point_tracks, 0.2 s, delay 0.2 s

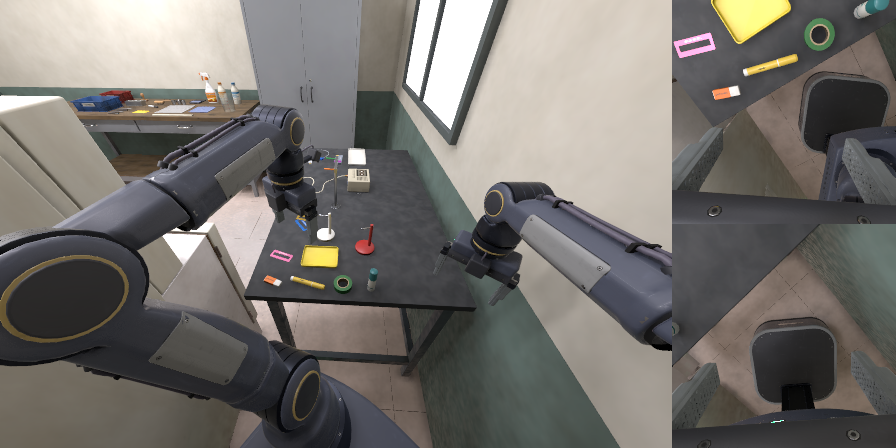R 290 134 507, 0 75 66, 77 42 -48, 110. L -95 6 524, 1 74 67, 77 42 -47, 100. Camera 663, 0 -75 -66
0: (487.1, 246.2, 0.427)
1: (435.1, 267.5, 0.538)
2: (495.3, 299.4, 0.475)
10: (286.7, 181.2, 0.444)
11: (313.1, 237.3, 0.496)
12: (277.7, 215.4, 0.552)

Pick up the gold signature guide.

0: (487.0, 246.2, 0.428)
1: (435.0, 267.5, 0.538)
2: (495.1, 299.3, 0.475)
10: (287.9, 163.8, 0.513)
11: (313.4, 212.3, 0.572)
12: (279.6, 196.7, 0.623)
